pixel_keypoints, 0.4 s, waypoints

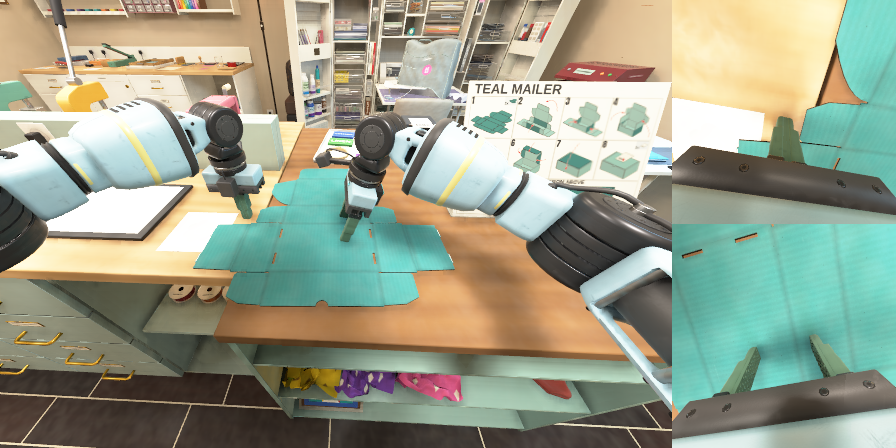R 21 0 513, -26 71 65, 0 -67 74, 70. L -219 -27 550, 0 75 67, 100 5 -6, 0. Base. Head 0 42. Camera 1220, 0 -74 -67

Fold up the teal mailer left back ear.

R525440515509526508508484517 L402415506420481504413481504 B500500500 E501500
